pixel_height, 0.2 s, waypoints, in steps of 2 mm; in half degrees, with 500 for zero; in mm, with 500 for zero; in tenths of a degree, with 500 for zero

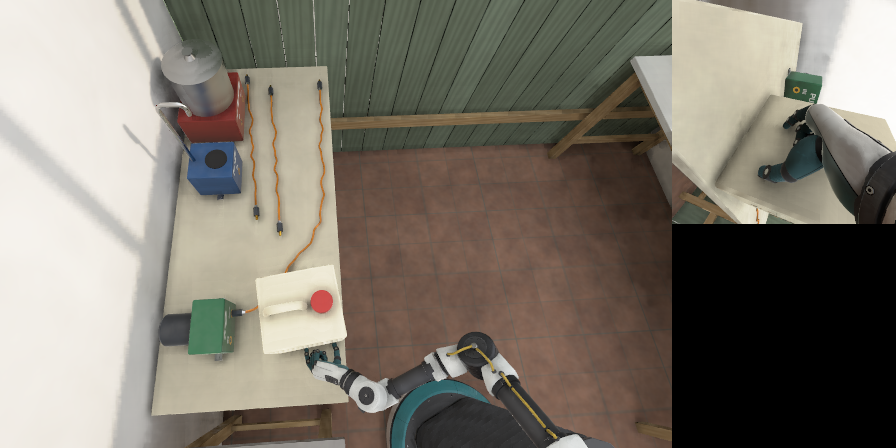R -30 1124 10, -21 56 80, -97 -1 -24, 50, tips 27 3 125, 17 91 126, 7 44 68, -10 40 60, -21 40 54. Base. Camera 2021, 2 93 36, 100 -2 0

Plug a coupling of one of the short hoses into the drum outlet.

R320334447504493500499t488500500i498499500m500500500r499501501l500501501 B500500500
